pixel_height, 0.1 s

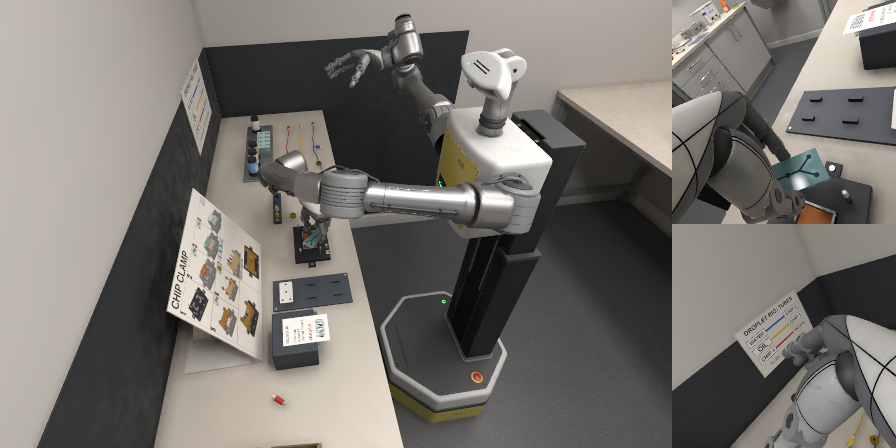R 4 455 1210, -74 44 -51, -59 -6 80, 104, tips 9 -10 133, 25 112 135, 7 113 135, -11 113 131. L -83 808 827, -5 99 -13, -77 4 64, 22, tips 14 -22 134, 17 -71 136, 7 -49 68, -11 -46 60. Base. Camera 891, -2 67 74, 100 2 0

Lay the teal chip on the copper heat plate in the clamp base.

R339075436500500500500 L311232077494455502485t501488498i501512497m500500500r500501501 B500500500
